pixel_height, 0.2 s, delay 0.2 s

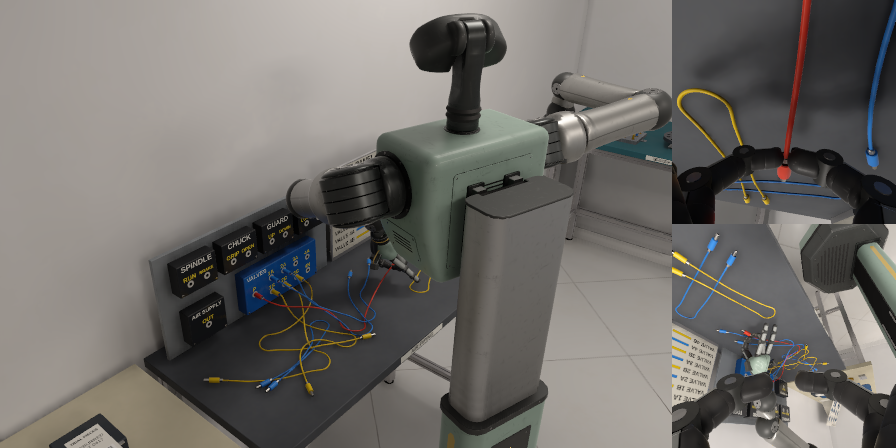R 504 744 1624, -53 82 -23, 39 0 -92, 16, tips 0 -18 129, 23 101 130, 0 16 131, -23 102 129. L 156 1028 1616, 25 92 31, -85 6 52, 2, tips 0 12 129, 23 -96 135, 0 -8 130, -23 -97 134. Base. Camera 1077, -1 47 88, 100 2 0

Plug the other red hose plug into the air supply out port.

R513181334500500500500t500499500i500502499m500500500r500500500 L371264098499476501498t500496498i500510506m500509495r500508505
